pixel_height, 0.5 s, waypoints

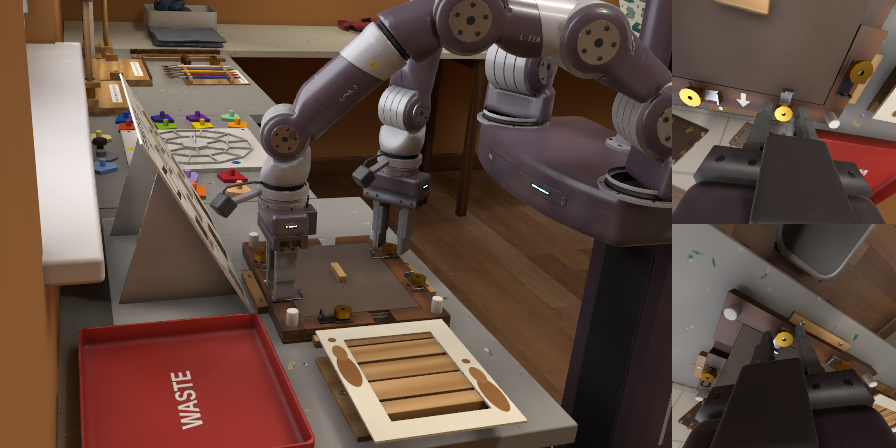R 123 503 1193, 0 100 0, 85 0 -52, 33. L -48 503 1015, 1 100 0, 31 0 -95, 34. Base. Camera 549, 2 37 93, 100 -6 0

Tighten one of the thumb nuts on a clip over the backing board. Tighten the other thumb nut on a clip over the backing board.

R391238051500420500500 L279280050499420500500 B500500500
